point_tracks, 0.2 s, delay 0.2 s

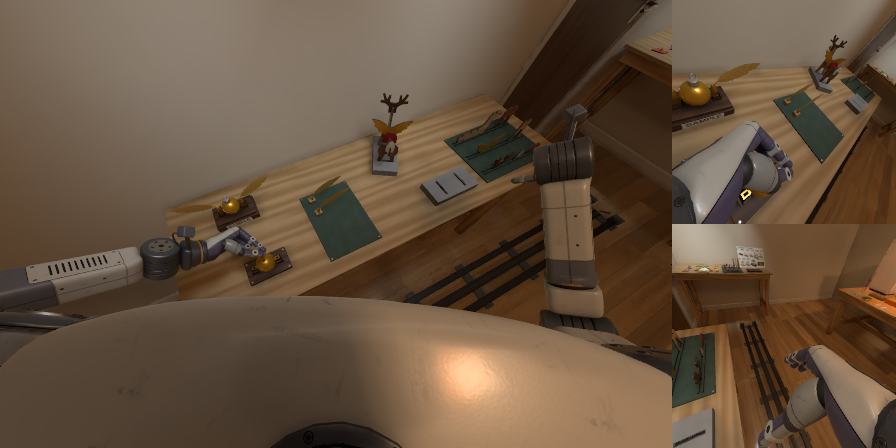R 523 -98 574, 13 0 99, 96 24 -13, 96, tips 15 -12 123, 21 106 124, 4 106 125, -13 107 122, -28 104 102. L -210 74 632, 83 41 38, -2 71 -71, 0, tips 13 -39 124, 17 -50 125, 6 -45 65, -10 -42 57, -21 -41 53. Base. Head 3 62. Camera 718, 0 -47 -88
0: (586.8, 174.5, 0.455)
1: (516.4, 179.6, 0.581)
2: (565.6, 189.6, 0.566)
3: (0.015, -0.012, 0.123)
4: (0.021, 0.106, 0.124)
5: (0.004, 0.106, 0.125)
6: (-0.013, 0.107, 0.122)
7: (-0.028, 0.104, 0.102)
10: (215.9, 232.3, 0.586)
11: (259.0, 252.2, 0.625)
12: (260.9, 246.5, 0.639)
13: (0.013, -0.039, 0.124)
14: (0.017, -0.050, 0.125)
15: (0.006, -0.045, 0.065)
16: (-0.010, -0.042, 0.057)
17: (-0.021, -0.041, 0.053)
base: (0.000, 0.000, 0.000)
head: (0.054, 1.080)

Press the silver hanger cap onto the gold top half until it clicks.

0: (586.9, 174.6, 0.454)
1: (516.5, 179.7, 0.581)
2: (565.7, 189.6, 0.566)
10: (211.4, 240.3, 0.584)
11: (258.1, 252.9, 0.625)
12: (258.9, 247.4, 0.639)
13: (0.019, -0.047, 0.122)
14: (0.018, -0.043, 0.123)
head: (0.051, 1.078)
